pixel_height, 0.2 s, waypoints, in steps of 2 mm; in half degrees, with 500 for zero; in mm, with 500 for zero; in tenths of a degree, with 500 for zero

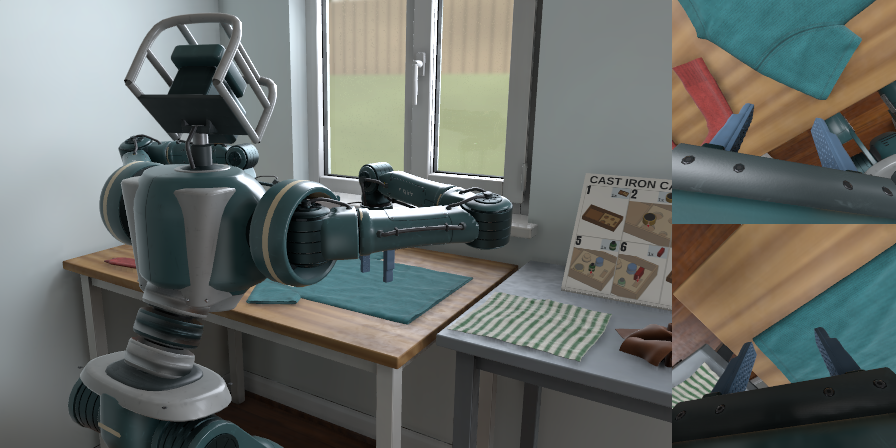R 85 421 1264, 0 100 0, -55 0 83, 72. L -225 399 1443, 0 100 0, 11 0 -99, 71. Base. Camera 1291, 0 24 97, 100 1 0

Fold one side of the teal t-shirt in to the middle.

R380273432500507500495 L248244442500517500495 B500500500
